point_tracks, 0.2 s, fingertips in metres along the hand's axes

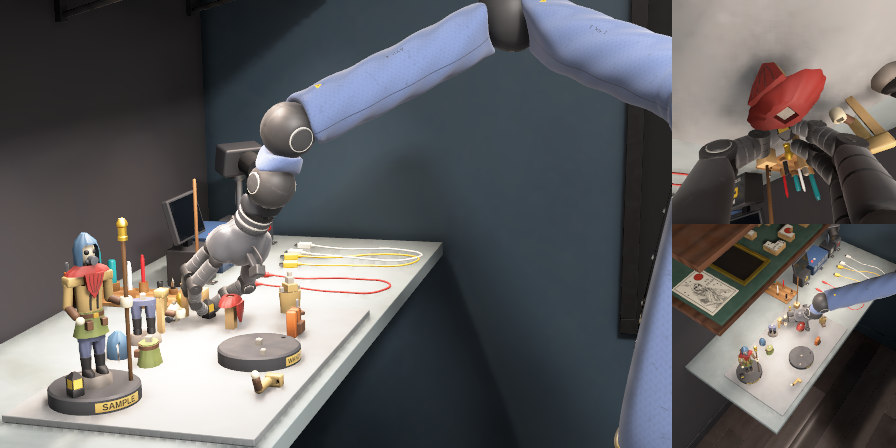R -219 132 1882, -44 74 51, -83 -11 -55, 10, tips 0 -15 176, 15 15 177, -15 20 178. Base. Camera 548, -2 -98 -20
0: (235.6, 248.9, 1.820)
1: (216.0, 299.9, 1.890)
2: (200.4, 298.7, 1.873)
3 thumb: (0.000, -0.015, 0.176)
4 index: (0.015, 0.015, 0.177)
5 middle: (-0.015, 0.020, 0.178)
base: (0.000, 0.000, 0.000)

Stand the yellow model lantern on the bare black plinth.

0: (235.4, 235.2, 1.807)
1: (212.5, 287.1, 1.873)
2: (202.2, 286.3, 1.861)
3 thumb: (0.000, -0.011, 0.174)
4 index: (0.015, 0.010, 0.175)
5 middle: (-0.015, 0.021, 0.178)
